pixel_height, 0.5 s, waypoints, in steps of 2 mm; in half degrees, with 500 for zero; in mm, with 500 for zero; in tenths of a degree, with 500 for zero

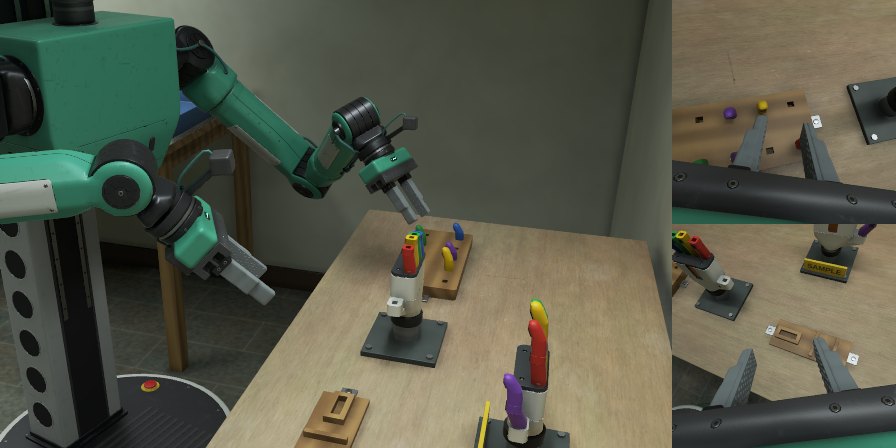R -94 424 814, 69 71 17, 23 0 -97, 58. L 153 515 1266, 55 74 -39, -60 1 -80, 34. Base. Camera 1431, 0 39 92, 100 -1 0

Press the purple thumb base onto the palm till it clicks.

R258280503 L413214446500460500500 B500500500
